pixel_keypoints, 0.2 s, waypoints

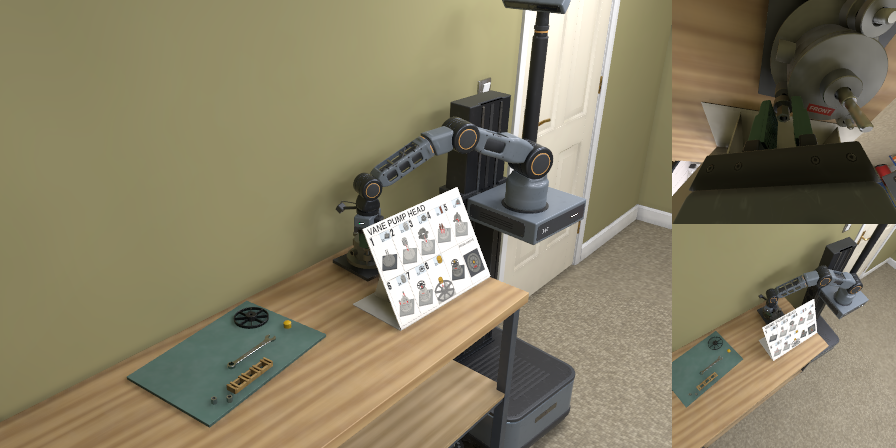R 99 57 2144, 2 90 43, 41 -40 82, 21. Base. Camera 1097, -2 -90 -43

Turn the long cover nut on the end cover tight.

R530473500529528504532523496 B500500500
